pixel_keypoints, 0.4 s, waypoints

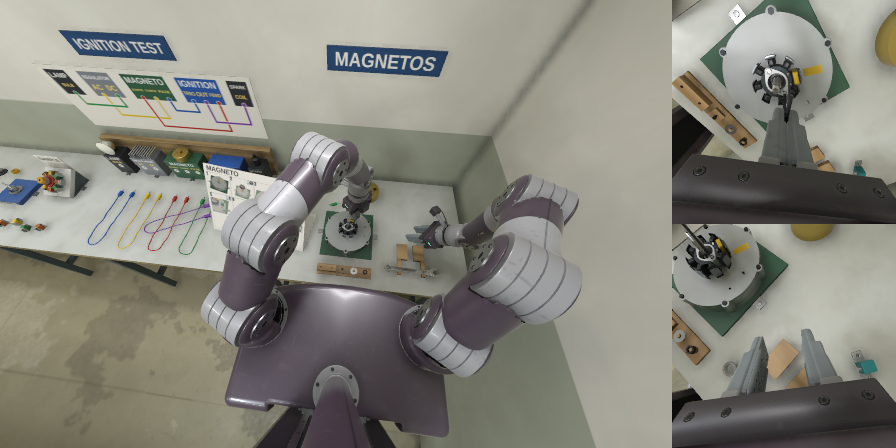R 294 37 847, -43 1 90, 73 -59 35, 40. L 73 -33 851, 1 50 87, 79 -54 30, 3. Base. Camera 1688, 0 -50 -87

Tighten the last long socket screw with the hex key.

R603515500 L521456501518483500519487501 B500500500
